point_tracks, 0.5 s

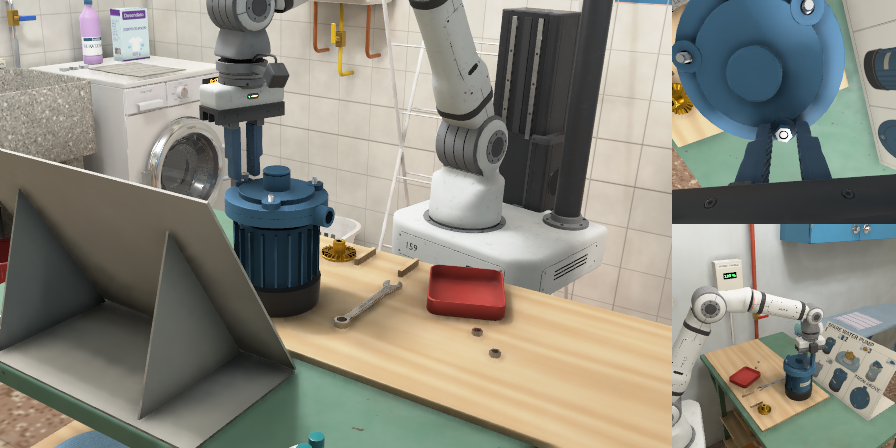R -130 -79 1034, -3 94 35, -74 22 -63, 21. Base. Camera 493, 3 -94 -35
0: (241.4, 82.4, 0.992)
1: (254.9, 165.0, 1.047)
2: (231.0, 169.9, 1.021)
base: (0.000, 0.000, 0.000)

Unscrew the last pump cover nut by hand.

0: (241.5, 82.1, 0.992)
1: (257.8, 167.7, 1.034)
2: (229.0, 166.7, 1.035)
